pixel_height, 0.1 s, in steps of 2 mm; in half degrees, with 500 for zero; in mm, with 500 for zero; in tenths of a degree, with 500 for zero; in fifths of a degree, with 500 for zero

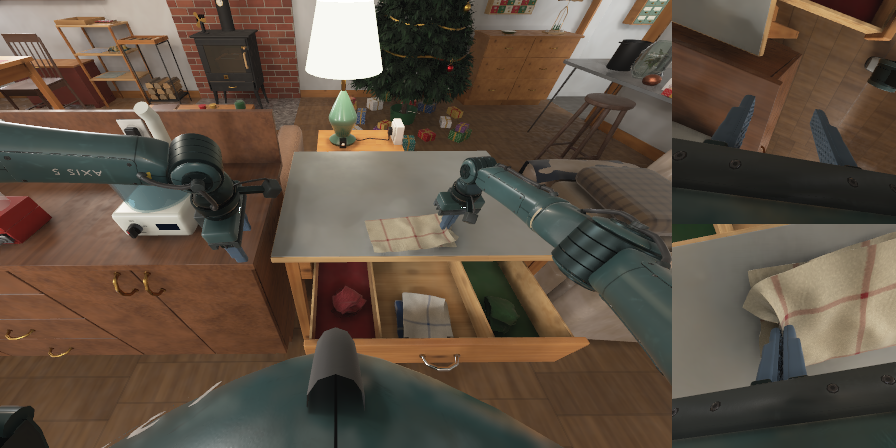R 329 526 522, -2 99 13, -100 -1 -8, 2. L -188 378 328, -2 98 21, 10 21 -97, 62. Base. Head 0 45. Camera 1320, 0 71 71, 100 0 0

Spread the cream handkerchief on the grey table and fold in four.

R445221404500500500498 L242240471 B500500500
